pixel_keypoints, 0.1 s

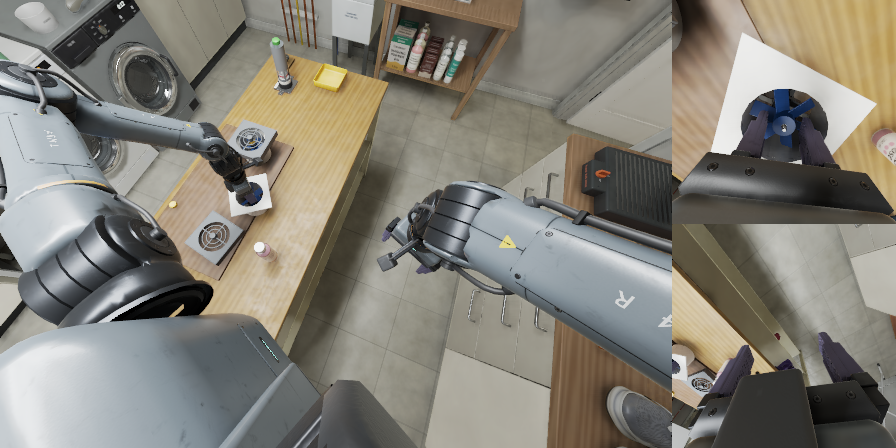R 158 63 516, 0 34 94, 70 67 -24, 94. L -330 -113 859, 0 34 94, 49 82 -30, 45. Base. Camera 857, 0 -34 -94

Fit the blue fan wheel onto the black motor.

L401430500417465500411445500 B500500500
